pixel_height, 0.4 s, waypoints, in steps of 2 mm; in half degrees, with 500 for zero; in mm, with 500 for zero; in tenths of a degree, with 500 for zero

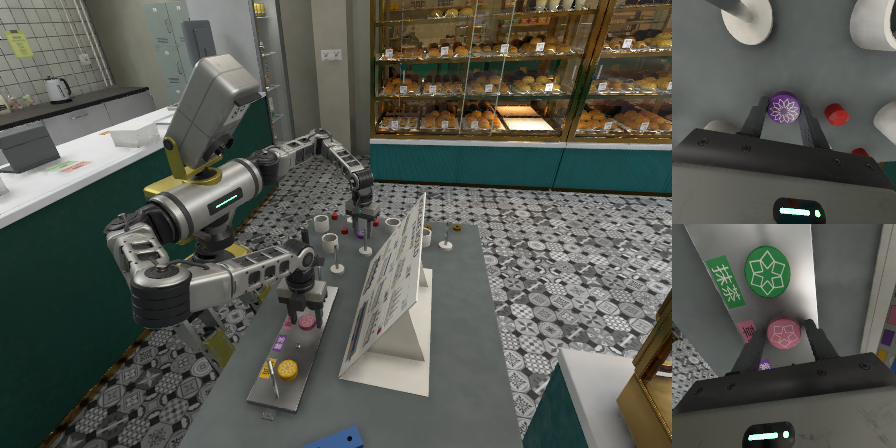R -112 653 604, 0 100 0, 97 0 -24, 57. L 59 662 1015, 0 100 0, -86 0 51, 43. Base. Camera 1529, -3 52 85, 100 6 0

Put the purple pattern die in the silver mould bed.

R285313471500520500499 L355215487500495499486 B500500500
